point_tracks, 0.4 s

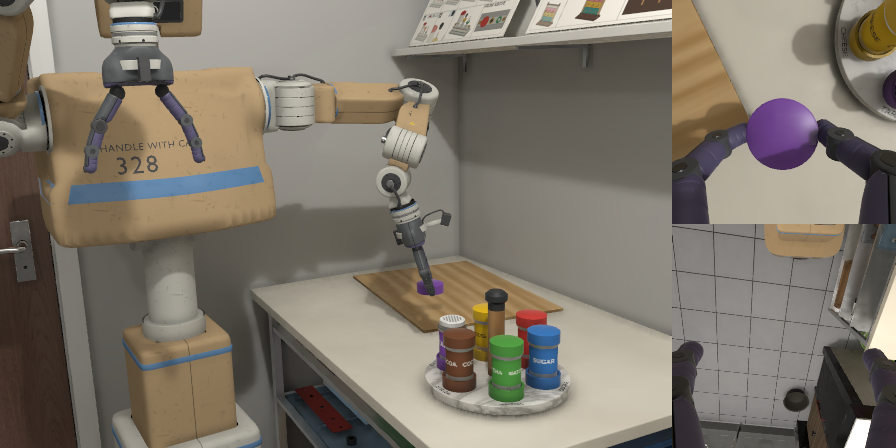R -260 -91 964, 4 98 21, 88 -13 46, 126, tips 0 -74 146, 0 74 147. L 197 127 1477, 34 93 17, -9 21 -97, 47, tips 0 31 146, 0 -33 146. Base. Camera 568, -4 -98 -21
0: (136.7, 66.9, 0.939)
1: (90.1, 161.5, 0.930)
2: (197.0, 151.8, 0.997)
3: (0.000, -0.074, 0.146)
4: (0.000, 0.074, 0.147)
10: (410.7, 230.6, 1.457)
11: (429.6, 288.2, 1.444)
12: (428.2, 278.9, 1.510)
13: (0.000, 0.031, 0.146)
14: (0.000, -0.033, 0.146)
base: (0.000, 0.000, 0.000)

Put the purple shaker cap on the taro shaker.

0: (136.6, 67.0, 0.939)
1: (90.1, 161.7, 0.930)
2: (197.0, 151.9, 0.997)
10: (421.5, 228.8, 1.366)
11: (437.6, 290.4, 1.354)
12: (442.7, 282.6, 1.402)
13: (0.000, 0.001, 0.134)
14: (0.000, 0.012, 0.127)
